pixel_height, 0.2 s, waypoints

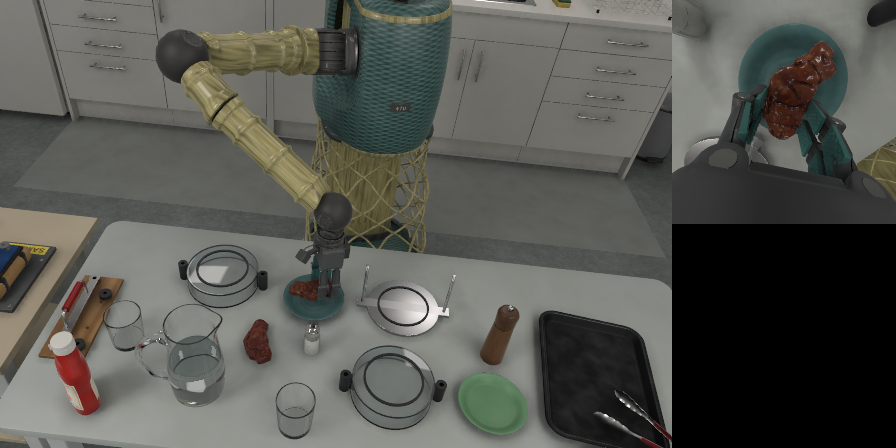R 43 1007 950, -3 100 -2, -28 1 96, 51. Base. Camera 1071, 5 65 76, 100 -7 0

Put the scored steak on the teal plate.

R323289043500500500497 B500500500
